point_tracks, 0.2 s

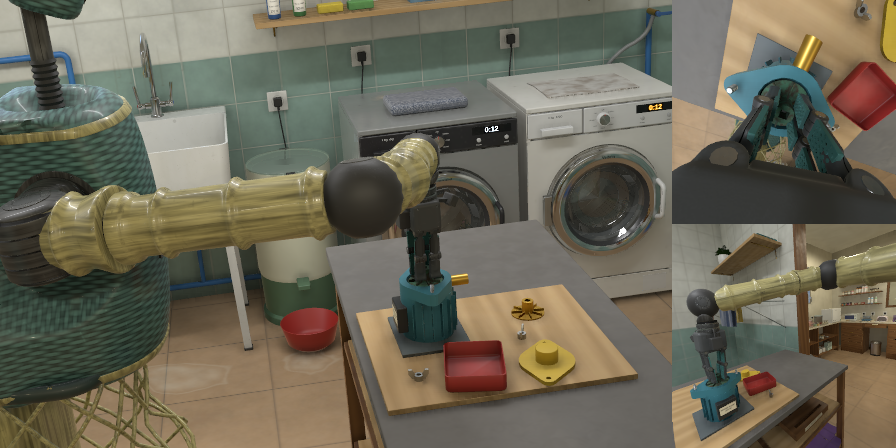R 175 85 1890, 9 93 36, 24 33 -91, 21. Camera 934, -9 -93 -36
0: (420.1, 209.5, 1.847)
1: (420.3, 262.4, 1.909)
2: (427.1, 270.1, 1.871)

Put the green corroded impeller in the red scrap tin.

0: (419.6, 207.3, 1.845)
1: (421.6, 262.3, 1.897)
2: (424.8, 266.0, 1.879)
